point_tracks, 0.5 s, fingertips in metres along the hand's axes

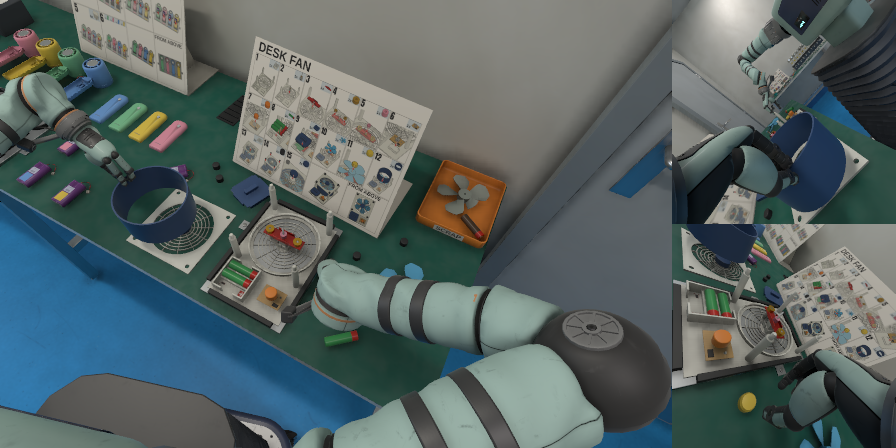R -18 130 707, -4 62 79, -7 -79 61, 15, tips 13 20 105, 13 59 105, 5 36 62. L -439 -92 783, 21 64 74, -86 -24 45, 0, tips 13 -33 104, 18 -41 105, 3 -43 105. Base. Camera 738, 4 -54 -84
0: (327.5, 257.4, 0.613)
1: (326.2, 300.9, 0.696)
2: (325.1, 284.2, 0.718)
3 thumb: (0.013, 0.020, 0.105)
4 index: (0.013, 0.059, 0.105)
5 middle: (0.005, 0.036, 0.062)
10: (82.1, 131.5, 0.694)
11: (120.1, 177.9, 0.788)
12: (125.9, 179.7, 0.779)
13 thumb: (0.013, -0.033, 0.104)
14 index: (0.018, -0.041, 0.105)
15 middle: (0.003, -0.043, 0.105)
base: (0.000, 0.000, 0.000)

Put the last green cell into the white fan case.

0: (342.8, 297.5, 0.604)
1: (340.6, 332.4, 0.693)
2: (336.7, 314.5, 0.712)
3 thumb: (0.013, 0.019, 0.105)
4 index: (0.013, 0.058, 0.105)
10: (82.0, 131.4, 0.694)
11: (120.0, 177.9, 0.787)
12: (125.9, 179.7, 0.778)
13 thumb: (0.019, -0.070, 0.080)
14 index: (0.014, -0.008, 0.078)
15 middle: (0.004, -0.025, 0.091)
